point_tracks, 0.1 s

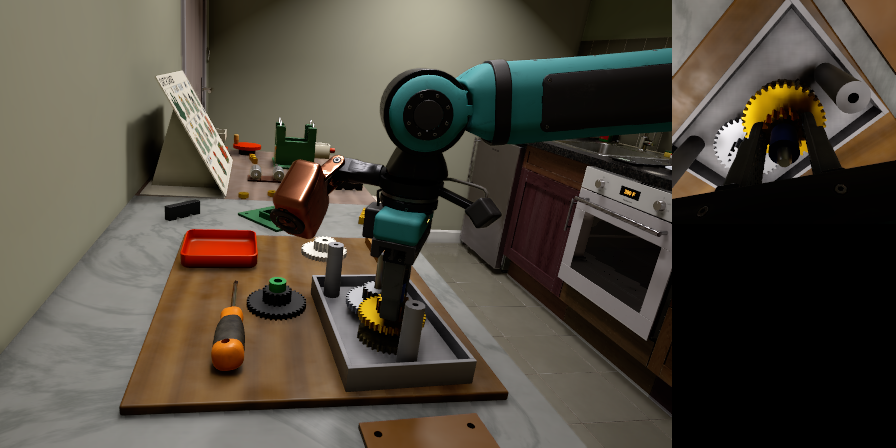R 69 92 566, -9 94 32, -34 28 -90, 34. Camera 334, 9 -94 -32
0: (407.0, 204.2, 0.527)
1: (397.8, 290.9, 0.590)
2: (387.6, 310.0, 0.541)

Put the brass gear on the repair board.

0: (406.9, 204.0, 0.528)
1: (394.8, 296.3, 0.575)
2: (390.8, 303.7, 0.556)
